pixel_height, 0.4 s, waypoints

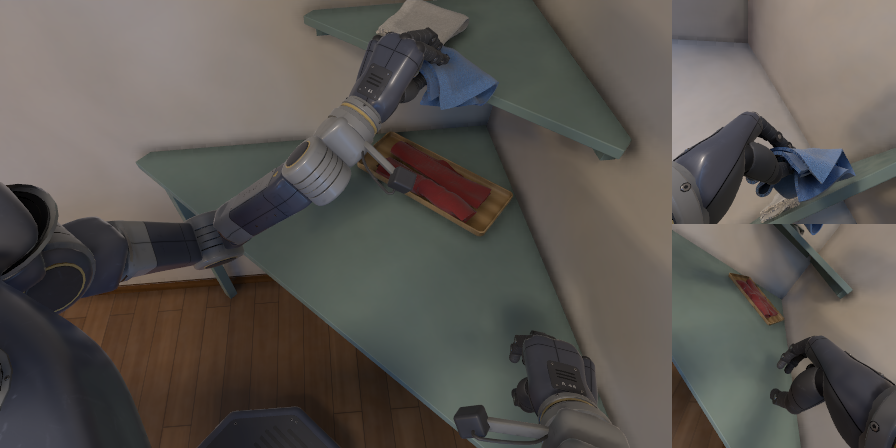R 223 584 164, 5 99 16, 28 -17 94, 32, tips 15 23 125, 23 70 125, 6 70 125, -10 40 66, -21 39 59. L 123 335 526, 64 28 71, -19 96 -21, 5, tips 13 -29 126, 25 -48 125, 9 -51 126, -10 -43 56, -22 -42 51. Base. Camera 776, -4 81 59, 100 5 0

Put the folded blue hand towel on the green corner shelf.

R520375192t500500500i500500500m500500500r500500499l500500500 L452047450502495498495t504470490i495510496m497512493r499500500l500500500 B500500500
